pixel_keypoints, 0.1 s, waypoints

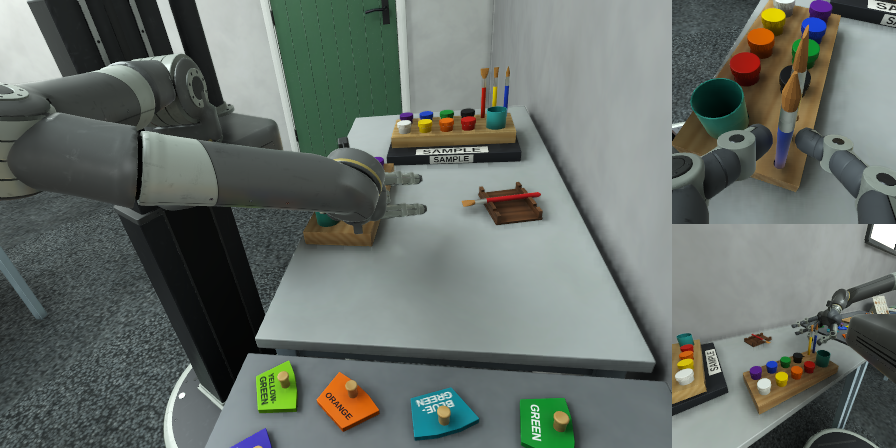R 42 -42 862, 9 4 100, 99 -14 -8, 18, tips 0 -22 176, 30 124 157, 0 20 178, -30 124 157. Base. Camera 530, -14 -84 -53

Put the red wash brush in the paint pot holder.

R517459499508471500530466499t500500500i500500500m500500500r500500500 B500500500
